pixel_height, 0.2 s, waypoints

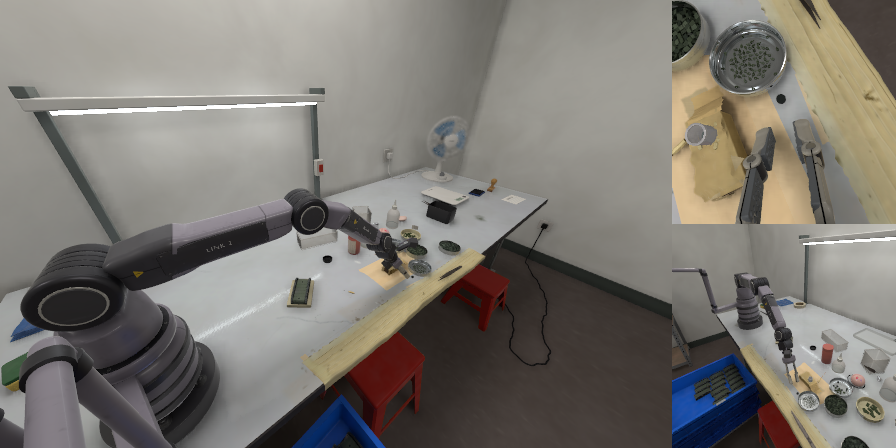R 237 550 603, 55 81 23, 39 -1 -92, 18. Camera 591, 0 51 86, 100 0 0

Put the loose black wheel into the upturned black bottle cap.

R410270035501486500500
